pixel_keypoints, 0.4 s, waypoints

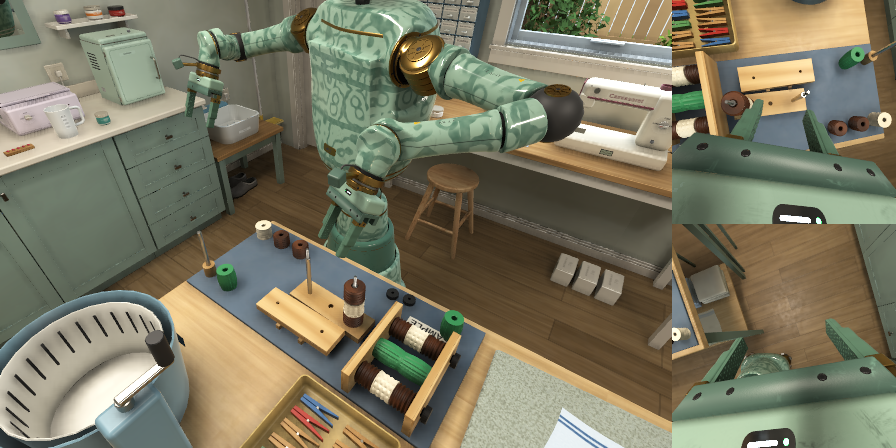R -410 -317 1100, -30 90 30, -73 -42 53, 110. L -5 35 719, -42 85 32, -53 -52 67, 57. Base. Camera 650, 0 -79 -62

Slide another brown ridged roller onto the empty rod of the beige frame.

R371280500 L488435672462482679467511682 B500500500
